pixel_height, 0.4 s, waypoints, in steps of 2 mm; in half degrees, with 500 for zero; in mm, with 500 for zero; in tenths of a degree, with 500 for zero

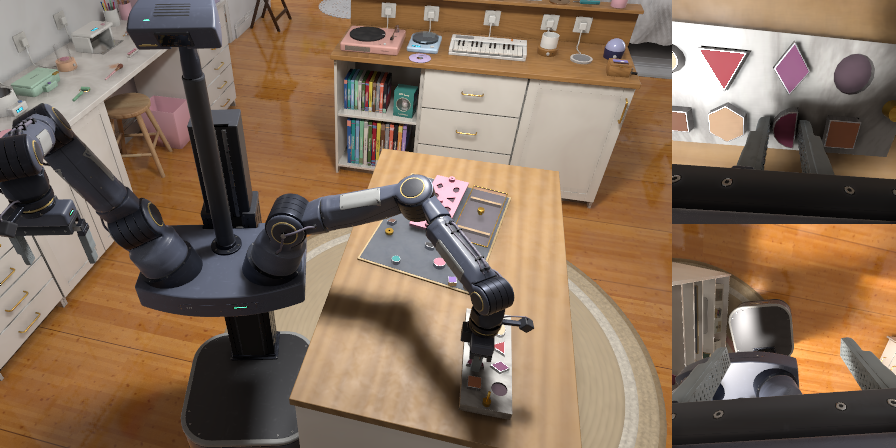R -534 699 738, 0 100 0, -100 0 -2, 110. L 312 1064 754, 0 100 0, -23 0 -97, 27. Base. Camera 1983, -1 65 76, 100 1 0

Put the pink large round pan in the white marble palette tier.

R059255642500500500500 L476353469500500500509 B500500500
